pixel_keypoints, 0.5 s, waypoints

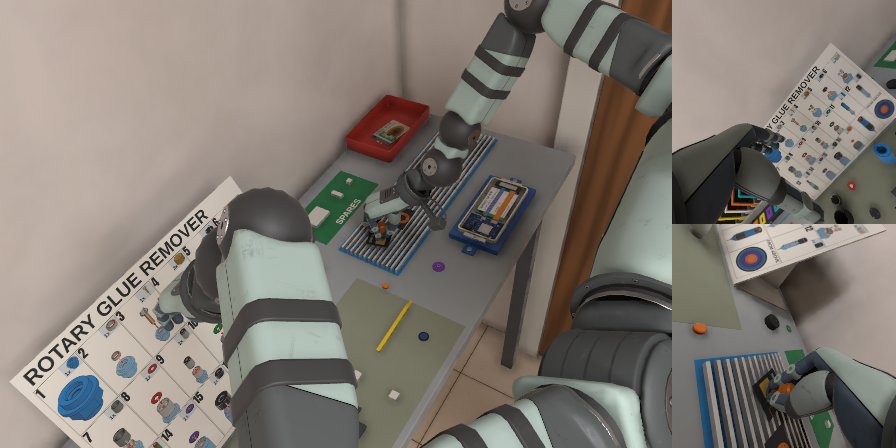R 86 18 1167, 2 63 78, -100 -5 7, 0, tips 12 30 104, 20 43 106, 4 42 104, -8 36 47. L -136 116 679, 11 70 71, 83 32 -45, 81, tips 13 10 103, 18 -89 104, 3 -89 105, -11 -90 102. Base. Camera 879, -11 -69 -71

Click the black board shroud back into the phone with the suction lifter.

R546442490546505491539505491t505515495i499495497m500498499r500500500 L348549497414681498346627498 B500500500
